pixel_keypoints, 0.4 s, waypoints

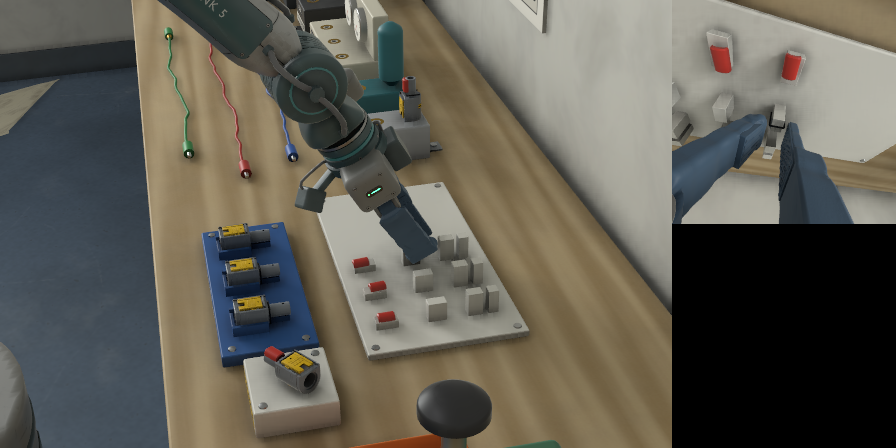R 91 12 1227, 50 64 58, -18 -58 79, 21. Base. Camera 681, -5 -86 -51

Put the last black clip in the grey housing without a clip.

R528412500 B500500500
